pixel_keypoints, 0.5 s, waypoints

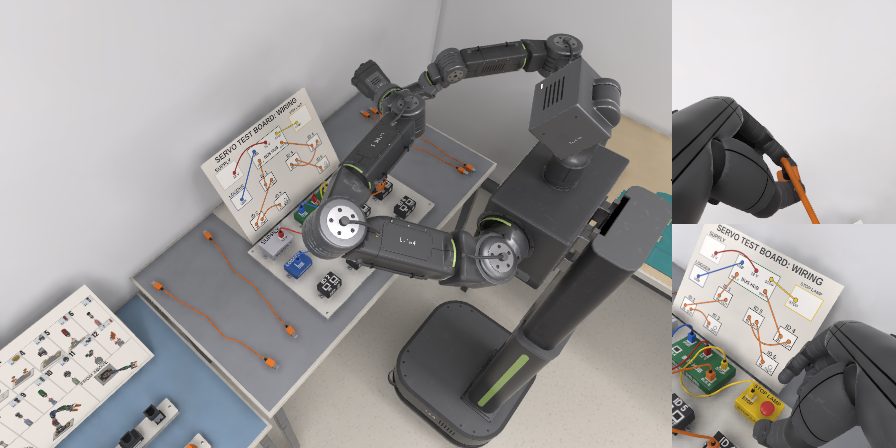R 178 -297 1371, -17 82 55, -89 -36 26, 22, tips 13 16 104, 12 64 105, 5 37 62, -8 34 55, -18 33 50. L 69 -333 1099, -17 -22 96, 57 77 28, 2, tips 11 -28 104, 13 -48 105, 6 -38 52, -9 -36 47, -18 -35 43. Base. Camera 2067, -2 -55 -84

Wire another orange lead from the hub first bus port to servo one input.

R561292486558359486543350488t500499500i500500500m500500500r500500500l500500500 L545218458527220455525210454t504480492i504519491m500500500r500500500l500500500 B500500500
